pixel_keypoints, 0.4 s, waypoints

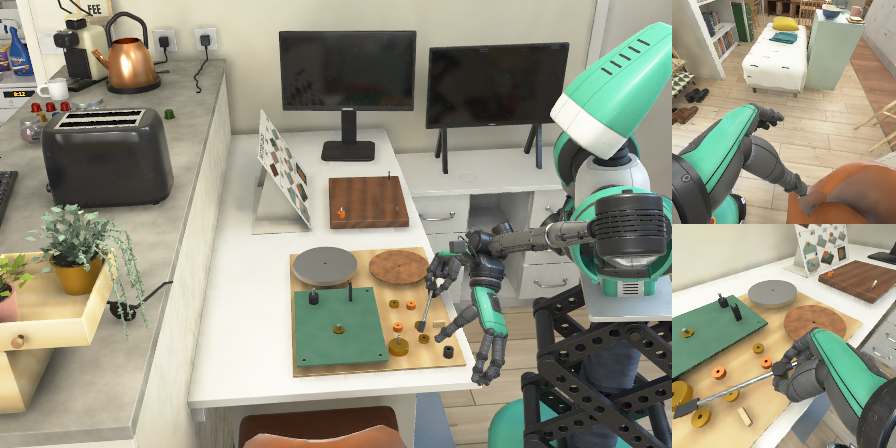R 250 161 1662, -47 88 11, -56 -39 73, 9, tips 15 31 124, 15 64 125, 7 45 63, -10 42 56, -22 41 51. L 229 247 1217, -55 81 18, -47 -49 73, 96, tips 15 12 123, 21 -106 124, 4 -106 125, -13 -107 122, -28 -104 102. Base. Camera 1034, -2 -87 -49

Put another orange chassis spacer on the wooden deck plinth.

R614530519599595512593591507t502516495i503485494m500500500r500502499l500501499 L659620500 B500500500
